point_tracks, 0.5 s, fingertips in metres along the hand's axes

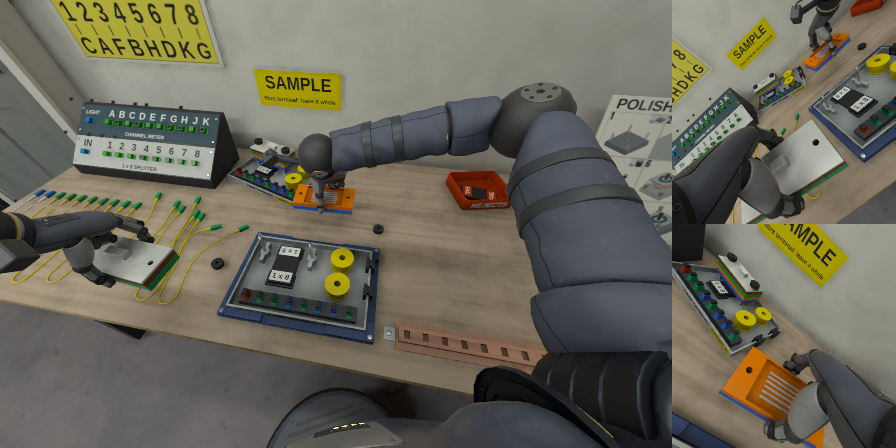R -31 -71 635, 0 67 75, 16 -74 66, 65, tips 15 6 124, 24 86 125, 7 86 125, -10 43 56, -22 41 51. L -374 65 423, 0 67 74, -26 72 -64, 65, tips 15 -6 125, 24 -86 125, 6 -86 126, -10 -43 56, -22 -42 51. Base. Head -15 48. Camera 1332, 0 -67 -74
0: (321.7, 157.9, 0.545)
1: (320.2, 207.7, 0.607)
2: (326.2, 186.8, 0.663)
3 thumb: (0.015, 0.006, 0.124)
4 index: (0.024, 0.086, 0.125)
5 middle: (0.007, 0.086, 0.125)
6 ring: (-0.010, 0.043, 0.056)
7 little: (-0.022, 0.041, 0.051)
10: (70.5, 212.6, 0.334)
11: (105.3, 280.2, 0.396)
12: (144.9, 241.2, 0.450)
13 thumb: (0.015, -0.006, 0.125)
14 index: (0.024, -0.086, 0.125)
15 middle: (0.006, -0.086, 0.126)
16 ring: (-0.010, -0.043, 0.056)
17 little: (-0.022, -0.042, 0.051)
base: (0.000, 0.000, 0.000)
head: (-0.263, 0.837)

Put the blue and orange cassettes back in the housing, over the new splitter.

0: (287.4, 179.8, 0.483)
1: (290.3, 230.5, 0.549)
2: (298.5, 209.5, 0.596)
3 thumb: (0.017, 0.026, 0.123)
4 index: (0.024, 0.075, 0.125)
5 middle: (0.006, 0.076, 0.124)
6 ring: (-0.011, 0.042, 0.056)
7 little: (-0.021, 0.041, 0.051)
10: (70.0, 212.7, 0.333)
11: (108.9, 276.5, 0.400)
12: (141.5, 244.4, 0.445)
13 thumb: (0.016, -0.023, 0.124)
14 index: (0.023, -0.078, 0.125)
15 middle: (0.006, -0.077, 0.124)
16 ring: (-0.011, -0.042, 0.056)
